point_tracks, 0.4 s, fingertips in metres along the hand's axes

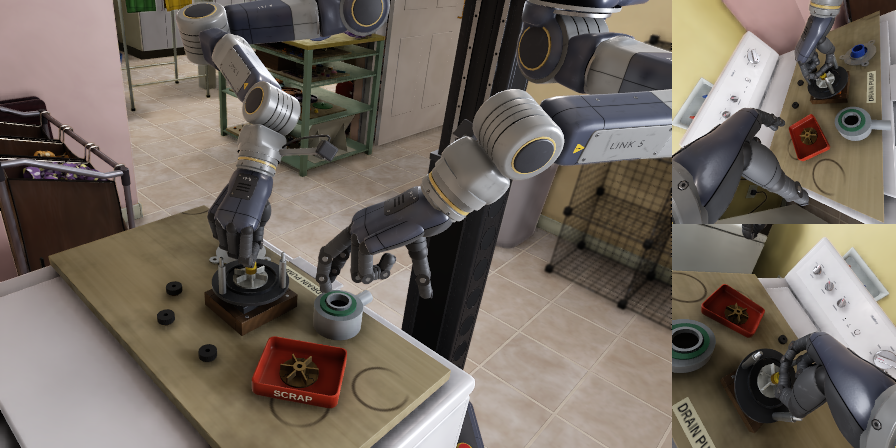R -132 59 813, -7 87 49, -30 45 -84, 0, tips 17 41 106, 21 50 107, 7 45 63, -10 43 56, -22 42 51. L 49 72 638, -8 86 50, 99 11 -4, 96, tips 15 12 123, 24 -105 125, 6 -107 126, -10 -41 66, -21 -40 59. Base. Camera 567, 7 -87 -49
0: (247.7, 191.4, 0.754)
1: (251.2, 258.4, 0.822)
2: (245.5, 265.1, 0.805)
3 thumb: (0.017, 0.041, 0.106)
4 index: (0.021, 0.050, 0.107)
5 middle: (0.007, 0.045, 0.063)
6 ring: (-0.010, 0.043, 0.056)
7 little: (-0.022, 0.042, 0.051)
10: (388.3, 193.5, 0.579)
11: (423.9, 288.3, 0.636)
12: (327.6, 277.1, 0.640)
13 thumb: (0.015, 0.012, 0.123)
14 index: (0.024, -0.105, 0.125)
15 middle: (0.006, -0.107, 0.126)
16 ring: (-0.010, -0.041, 0.066)
17 little: (-0.021, -0.040, 0.059)
base: (0.000, 0.000, 0.000)

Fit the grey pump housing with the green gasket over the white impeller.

0: (246.8, 182.5, 0.748)
1: (250.4, 250.7, 0.816)
2: (244.6, 257.4, 0.799)
3 thumb: (0.018, 0.044, 0.103)
4 index: (0.020, 0.047, 0.104)
5 middle: (0.007, 0.044, 0.066)
6 ring: (-0.010, 0.042, 0.058)
7 little: (-0.022, 0.042, 0.052)
10: (383.8, 195.7, 0.594)
11: (416.5, 289.6, 0.648)
12: (327.8, 275.8, 0.658)
13 thumb: (0.015, 0.005, 0.125)
14 index: (0.024, -0.100, 0.126)
15 middle: (0.006, -0.102, 0.126)
